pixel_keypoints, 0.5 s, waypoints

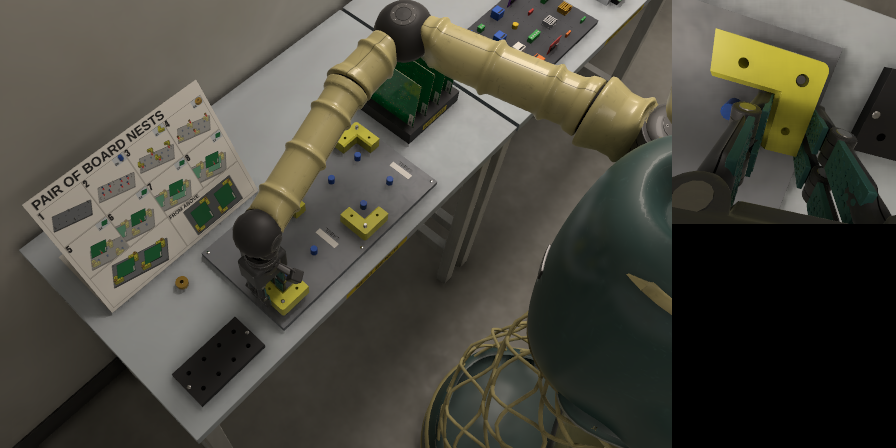R -140 133 1404, 0 50 86, -69 62 -37, 29. Base. Camera 1317, 0 -50 -86

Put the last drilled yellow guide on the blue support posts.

R428558508439588506425607508 B500500500
